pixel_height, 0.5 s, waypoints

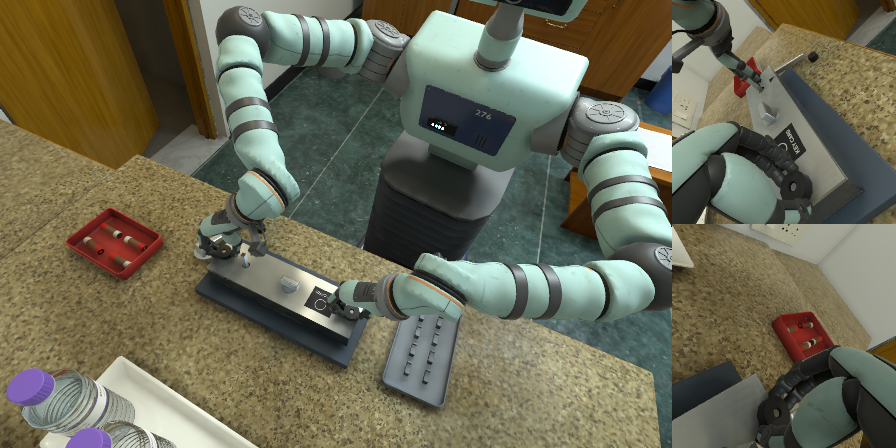R -165 568 367, 1 100 -1, -99 1 14, 22, tips 12 22 104, 20 56 105, 5 56 105. L 73 566 253, 1 100 -1, 95 -1 -32, 22, tips 14 -23 104, 20 -58 105, 5 -57 105. Base. Camera 646, 6 79 61, 100 -8 0

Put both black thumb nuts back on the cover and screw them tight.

R223250079501447501508t500496500i500504500m500505500 L352310080500464501508t500504500i500497500m500497500 B500500500
